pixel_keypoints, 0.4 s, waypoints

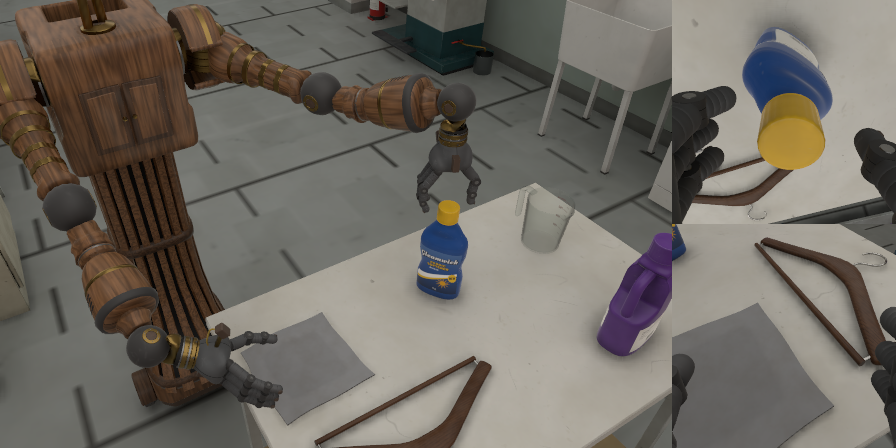R -129 279 1104, 93 23 30, 10 61 -78, 121, tips 0 -70 145, 23 68 147, 0 68 147, -23 68 147. L 248 -56 1267, 2 81 59, 100 -5 3, 90, tips 0 57 145, 23 -39 148, 0 -51 147, -23 -49 147. Camera 1049, -2 -77 -64

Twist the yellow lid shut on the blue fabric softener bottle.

R373695500433671498433754502t500501500i500500500m500500500r500500500 L603355505630429490578436494t500503499i500481499m500493499r500491499
